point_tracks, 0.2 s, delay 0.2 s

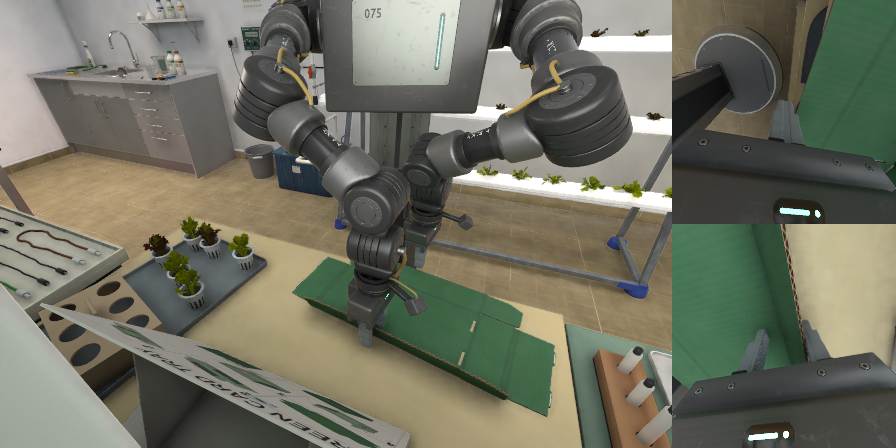R 72 204 615, 5 83 55, -55 48 -68, 46. L 206 93 785, 4 83 55, -55 48 -68, 0. Base. Camera 533, -4 -83 -55
0: (373.4, 283.9, 0.548)
1: (379.9, 317.5, 0.637)
2: (363.9, 341.7, 0.592)
10: (424.4, 219.8, 0.719)
11: (417.2, 263.1, 0.778)
12: (420.2, 258.5, 0.791)
base: (0.000, 0.000, 0.000)

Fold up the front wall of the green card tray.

0: (377.1, 280.6, 0.559)
1: (383.0, 314.1, 0.648)
2: (367.5, 337.7, 0.603)
10: (423.8, 220.7, 0.716)
11: (416.5, 264.1, 0.775)
12: (419.6, 259.5, 0.789)
